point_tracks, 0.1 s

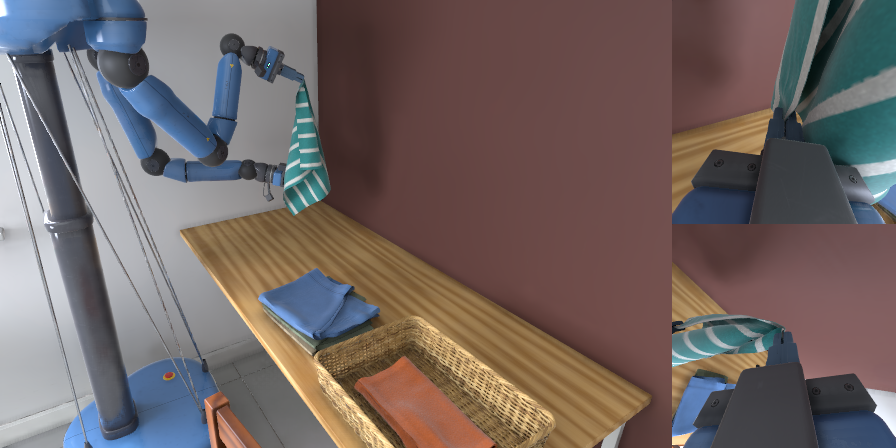R -117 -470 1478, 88 30 38, 45 -80 -40, 2. L -100 -155 1679, 98 19 -1, -8 39 -92, 6. Base. Camera 805, 0 -92 -39
0: (263.4, 60.4, 1.432)
1: (297.0, 79.7, 1.482)
2: (299.8, 73.4, 1.473)
10: (275.2, 174.1, 1.680)
11: (307.0, 181.5, 1.667)
12: (308.0, 179.3, 1.691)
base: (0.000, 0.000, 0.000)

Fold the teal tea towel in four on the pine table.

0: (263.3, 60.5, 1.432)
1: (297.1, 79.4, 1.482)
2: (299.6, 73.6, 1.474)
10: (275.0, 174.3, 1.677)
11: (307.0, 181.5, 1.666)
12: (307.9, 179.3, 1.689)
